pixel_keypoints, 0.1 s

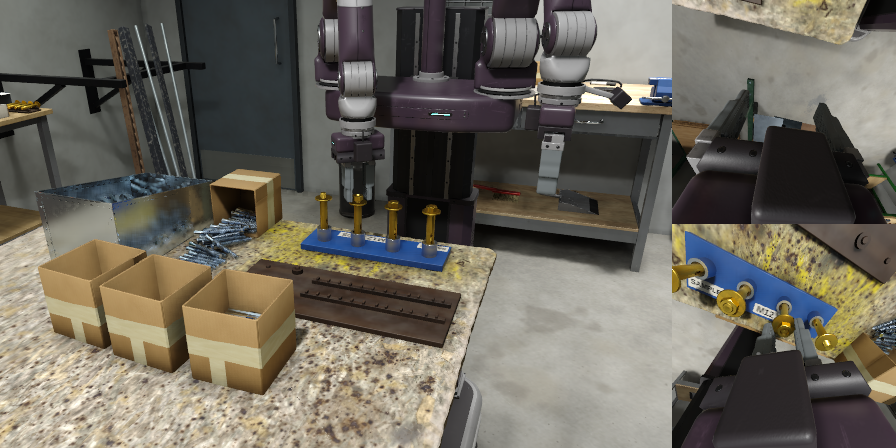R 44 -61 1110, 2 92 39, -97 11 -22, 29. L 351 -78 917, 1 92 39, 37 -37 85, 94. Base. Camera 509, -2 -92 -39

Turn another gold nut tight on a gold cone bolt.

R521366500529449509512457491 L720320500 B500500500
